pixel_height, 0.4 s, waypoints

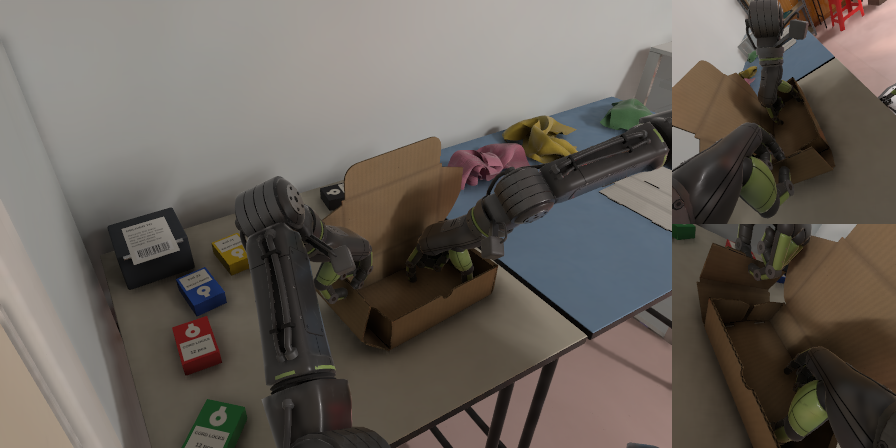R 151 599 650, -1 100 1, -90 -1 43, 53, tips 13 -1 124, 15 89 125, 6 44 72, -10 40 65, -22 39 59. L -1 532 555, -1 100 0, -73 0 -68, 0, tips 17 -37 106, 19 -51 108, 6 -45 63, -10 -43 56, -22 -42 51. Base. Camera 616, -2 59 81, 100 3 0

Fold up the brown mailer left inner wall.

R437290000500500500496t502504501i501501500m500500500r500500500l500500500 L364279095491499509500t502485491i504514489m500500501r500500500l501500500 B500500500
